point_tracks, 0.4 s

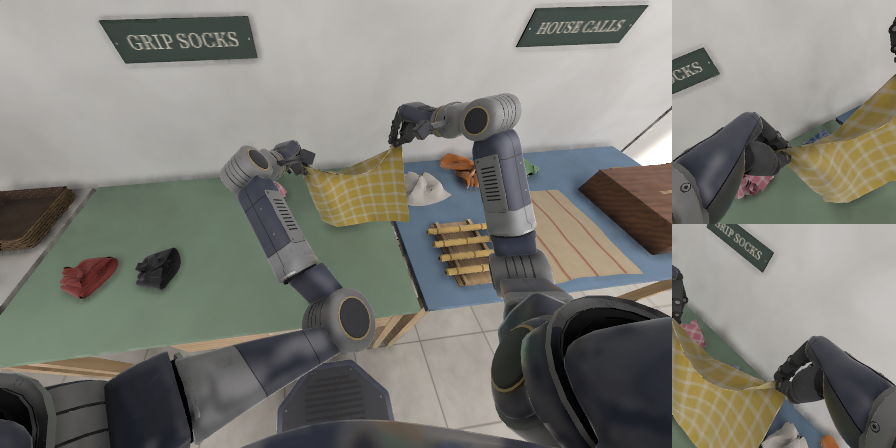R 153 -218 585, -23 28 93, -39 -90 18, 0, tips 13 39 124, 21 50 126, 7 51 126, -13 47 122, -28 49 109. L -85 -146 615, 31 27 91, 5 95 -30, 0, tips 13 -45 123, 22 -51 126, 3 -49 125, -13 -47 122, -28 -49 109. Base. Camera 1492, 0 -61 -79
0: (420.4, 103.6, 0.474)
1: (395.2, 142.7, 0.583)
2: (391.8, 136.3, 0.587)
3: (0.013, 0.039, 0.124)
4: (0.021, 0.050, 0.126)
5: (0.007, 0.051, 0.126)
6: (-0.013, 0.047, 0.122)
7: (-0.028, 0.049, 0.109)
10: (280.8, 143.6, 0.506)
11: (304.1, 172.9, 0.612)
12: (304.1, 166.5, 0.618)
13: (0.013, -0.045, 0.123)
14: (0.022, -0.051, 0.126)
15: (0.003, -0.049, 0.125)
16: (-0.013, -0.047, 0.122)
17: (-0.028, -0.049, 0.109)
base: (0.000, 0.000, 0.000)

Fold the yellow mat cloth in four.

0: (418.8, 110.3, 0.497)
1: (394.5, 145.6, 0.608)
2: (392.5, 139.1, 0.612)
3: (0.019, 0.072, 0.107)
4: (0.019, 0.031, 0.117)
5: (0.005, 0.040, 0.120)
6: (-0.013, 0.048, 0.122)
10: (279.3, 121.9, 0.482)
11: (296.8, 155.1, 0.595)
12: (297.0, 148.4, 0.600)
13: (0.019, -0.076, 0.107)
14: (0.019, -0.031, 0.117)
15: (0.005, -0.041, 0.120)
